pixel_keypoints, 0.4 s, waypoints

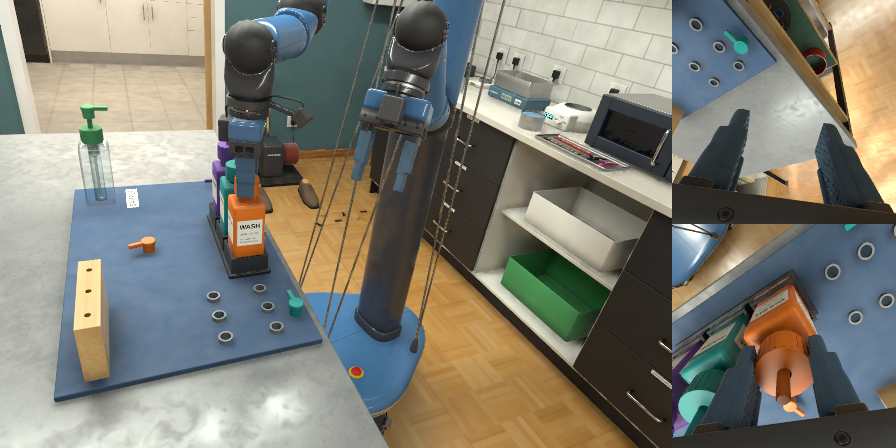R -152 -68 792, -11 86 50, 3 50 -86, 40. L 64 -69 693, -27 96 11, 92 29 -28, 56. Base. Camera 532, 12 -86 -50

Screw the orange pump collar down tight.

R413338502425436489396445515 L564313500565440499518421500 B500500500
